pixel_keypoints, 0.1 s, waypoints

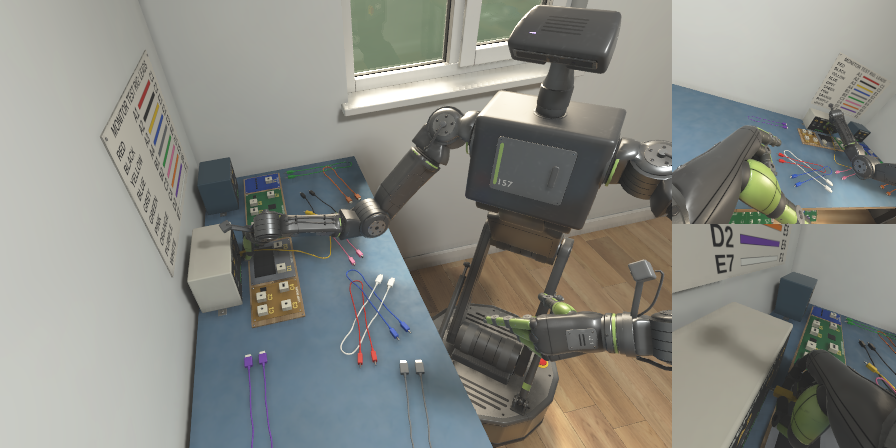R -273 94 1226, -30 78 55, -23 -62 75, 2, tips 18 34 106, 18 57 108, 7 46 62, -10 43 56, -22 42 50. L 322 151 725, -27 -12 95, 93 -30 23, 72, tips 15 12 123, 15 -106 124, 6 -43 75, -10 -40 66, -22 -39 60. Base. Camera 898, -9 -76 -65

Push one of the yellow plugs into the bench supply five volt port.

R416499500408547502408542497t502512494i503488493m500500500r500500500l501500500 L734663500701611501656640499t500500500i501500500m500500500r500500500l500500500 B500500501
